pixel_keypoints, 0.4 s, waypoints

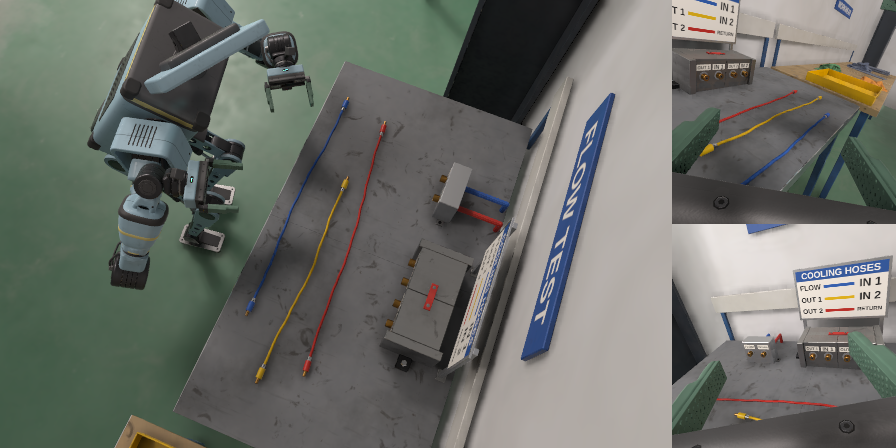R -249 -91 1473, 99 7 10, -2 91 -42, 110. L -134 -361 1785, 20 93 -29, -98 17 -13, 110. Base. Camera 1737, 5 -38 -93

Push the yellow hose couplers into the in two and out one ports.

R351439500 L448270500 B510431477
